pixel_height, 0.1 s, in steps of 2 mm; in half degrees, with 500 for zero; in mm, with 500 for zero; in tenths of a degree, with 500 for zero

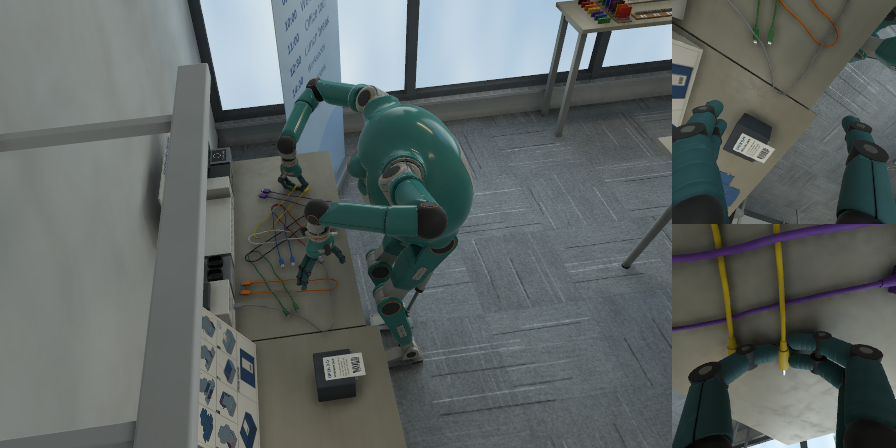R -241 1562 1864, 4 100 8, -89 0 45, 9, tips 0 -14 130, 12 13 130, -12 12 130. L -104 1317 1192, -1 100 -1, 79 1 61, 126, tips 0 75 145, 12 -74 147, -12 -74 147. Base. Camera 2312, -3 69 73, 100 5 0

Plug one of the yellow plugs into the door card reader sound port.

R295189374500500499495t500501500i500496501m500498501 L321270497 B500500500
